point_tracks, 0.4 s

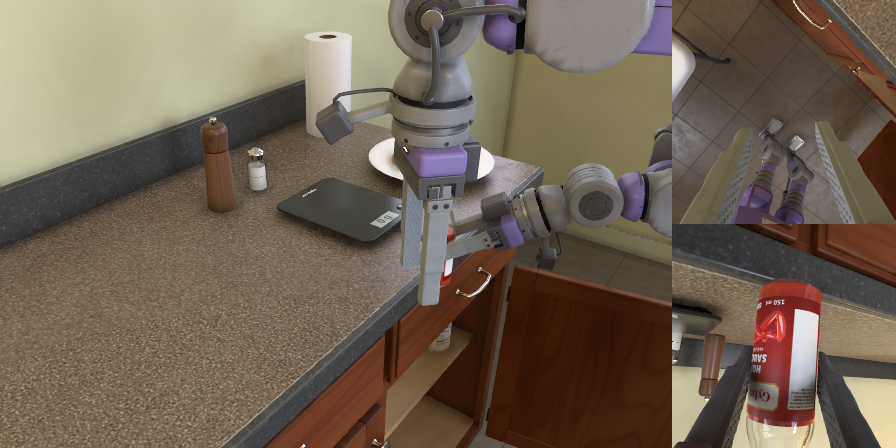R 137 36 902, -87 31 39, -21 48 -85, 46. L 79 45 572, 0 87 49, -16 -49 86, 52. Camera 1455, 0 -87 -49
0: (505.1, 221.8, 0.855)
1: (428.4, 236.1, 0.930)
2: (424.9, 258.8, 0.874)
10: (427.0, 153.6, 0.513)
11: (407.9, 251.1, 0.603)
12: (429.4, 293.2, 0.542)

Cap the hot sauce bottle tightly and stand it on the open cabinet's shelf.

0: (541.5, 239.8, 0.906)
1: (468.2, 250.6, 0.984)
2: (463.7, 268.8, 0.939)
10: (431.1, 157.0, 0.507)
11: (411.4, 255.3, 0.597)
12: (433.7, 298.4, 0.535)
